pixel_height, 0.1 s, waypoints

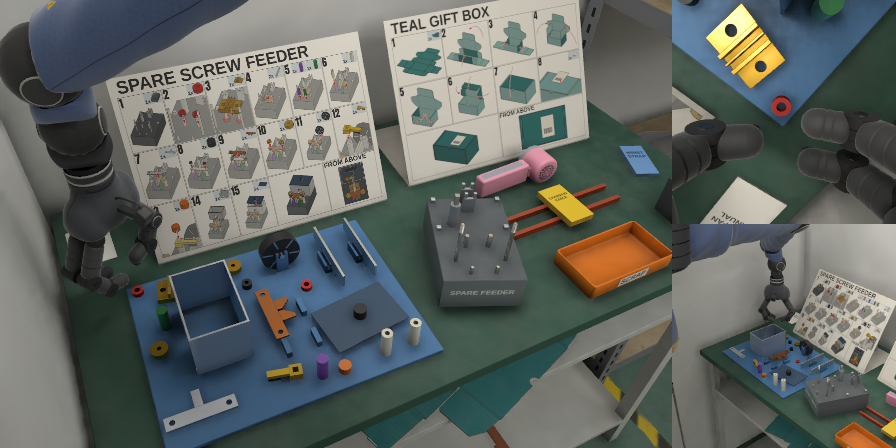R -315 676 608, 1 100 0, -50 0 -87, 24, tips 0 -26 158, 15 21 160, -15 21 160. Base. Camera 734, 0 69 73, 100 0 0

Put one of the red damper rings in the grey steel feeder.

R126276046501500501494t500504500i500498499m500498499 B500500500
